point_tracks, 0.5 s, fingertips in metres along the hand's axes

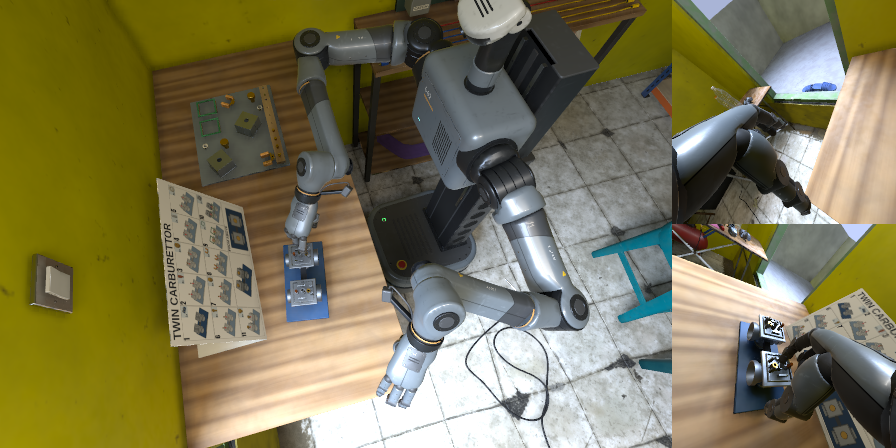R -78 35 1002, 2 39 92, -44 83 -34, 39, tips 17 8 124, 27 83 125, 6 44 75, -13 40 67. L 124 297 767, 3 38 92, 38 -86 35, 96, tips 17 13 122, 29 -106 123, 6 -107 125, -18 -107 121. Base. Camera 1064, -3 -39 -92
0: (301.8, 218.1, 0.891)
1: (311.5, 226.7, 1.012)
2: (301.3, 245.0, 0.992)
3 thumb: (0.017, 0.008, 0.124)
4 index: (0.027, 0.083, 0.125)
5 middle: (0.006, 0.044, 0.075)
6 ring: (-0.013, 0.040, 0.067)
10: (402.7, 363.5, 0.657)
11: (403.3, 338.5, 0.787)
12: (385.0, 393.6, 0.747)
13 thumb: (0.017, 0.013, 0.122)
14 index: (0.029, -0.106, 0.123)
15 middle: (0.006, -0.107, 0.125)
16 ring: (-0.018, -0.107, 0.121)
base: (0.000, 0.000, 0.000)

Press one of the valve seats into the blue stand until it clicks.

0: (302.5, 219.4, 0.904)
1: (311.9, 228.1, 1.024)
2: (302.2, 245.6, 1.004)
3 thumb: (0.016, 0.010, 0.124)
4 index: (0.027, 0.082, 0.125)
6 ring: (-0.013, 0.041, 0.066)
10: (402.7, 363.4, 0.657)
11: (403.3, 338.5, 0.787)
12: (385.0, 393.6, 0.747)
